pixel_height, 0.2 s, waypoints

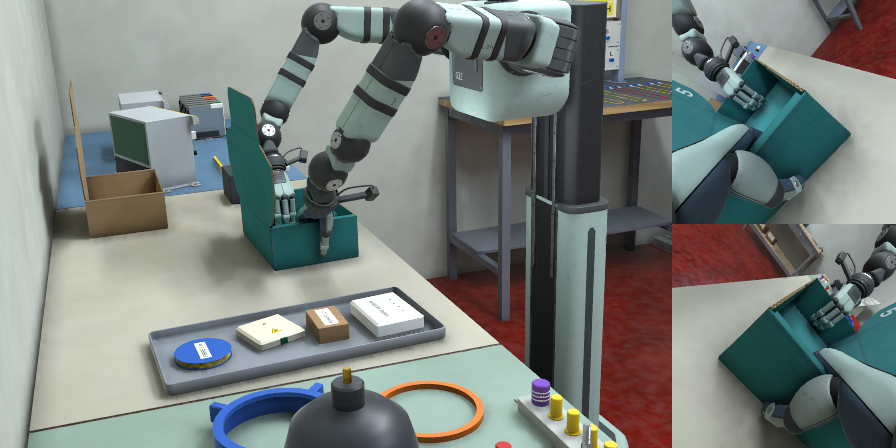R -136 522 1728, 0 100 0, 28 0 -96, 19, tips 13 23 104, 18 54 105, 4 55 105, -10 55 102. L -57 509 1501, -1 100 0, 36 0 -93, 16, tips 12 -27 103, 18 -55 105, 4 -56 105, -11 -57 102. Base. Camera 537, -2 29 96, 100 5 0

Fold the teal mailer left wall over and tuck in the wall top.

R287224009500500499498t500506499i500505501m499502502r500500500 L319248027500500500499t500504501i500503500m500504500r500505500 B500500500
